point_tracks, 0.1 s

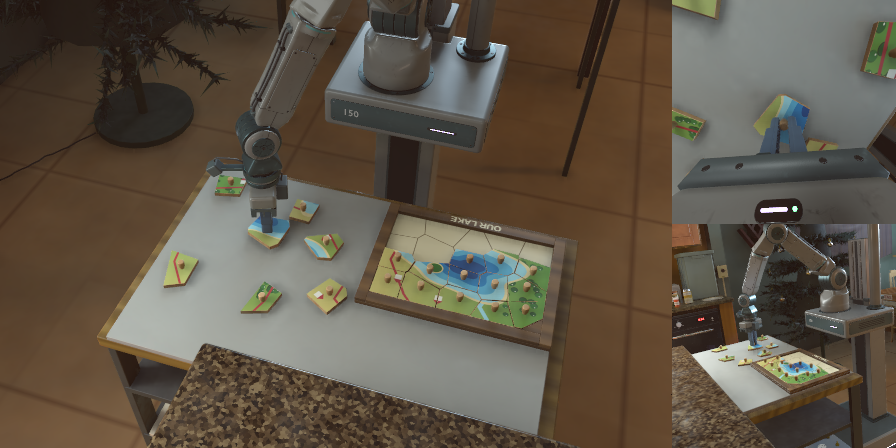R -135 -1 1443, 0 69 72, -5 -72 69, 11. Base. Camera 1864, 0 -69 -72
0: (261.7, 177.2, 1.356)
1: (266.1, 228.0, 1.432)
2: (266.3, 216.6, 1.453)
base: (0.000, 0.000, 0.000)

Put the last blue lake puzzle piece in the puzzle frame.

0: (263.9, 167.8, 1.338)
1: (268.5, 217.7, 1.418)
2: (268.1, 210.4, 1.432)
